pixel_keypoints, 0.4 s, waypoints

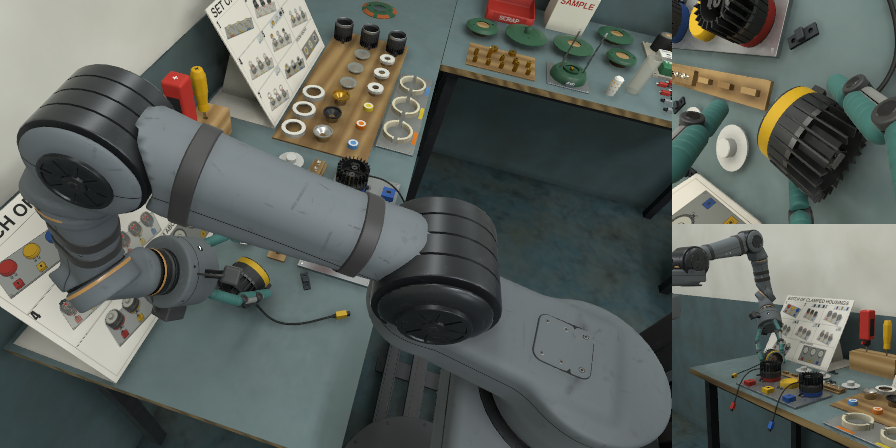R -155 80 777, 42 8 91, 57 75 -33, 93. Base. Camera 1521, 10 -62 -78

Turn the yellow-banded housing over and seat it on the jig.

R354622514386533474430601501 B500500500
